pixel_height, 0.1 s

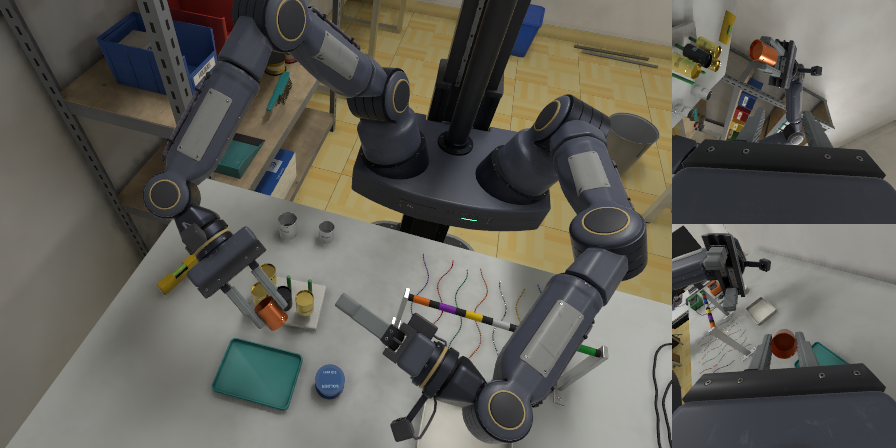R -80 590 296, 66 47 -59, -74 28 -61, 33. L 37 532 275, -80 -8 59, -18 -91 -37, 54. Camera 775, 3 78 62, 100 -4 0

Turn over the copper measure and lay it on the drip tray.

R264322167510499515490 L348306243
